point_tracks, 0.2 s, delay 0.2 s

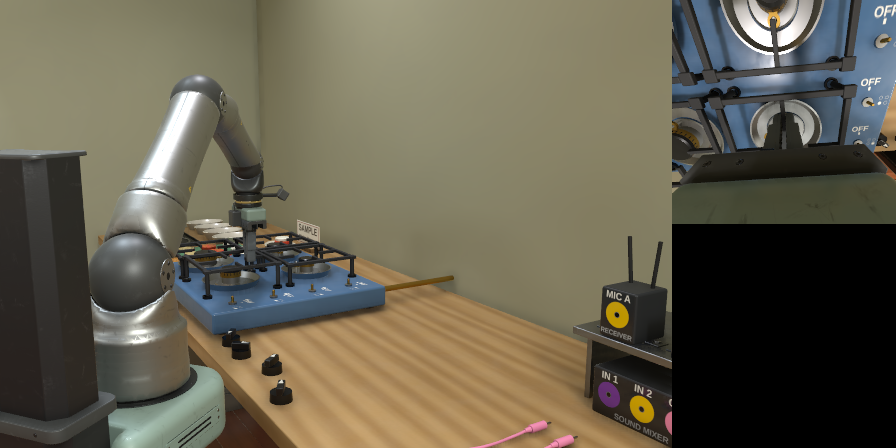R -207 77 1536, 1 98 17, 47 15 -87, 5. Base. Camera 1307, -1 -99 -17
0: (247.3, 205.6, 1.515)
1: (247.0, 254.0, 1.547)
2: (250.8, 256.0, 1.525)
base: (0.000, 0.000, 0.000)

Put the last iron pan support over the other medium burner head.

0: (247.7, 209.3, 1.517)
1: (247.2, 257.8, 1.546)
2: (250.2, 259.5, 1.529)
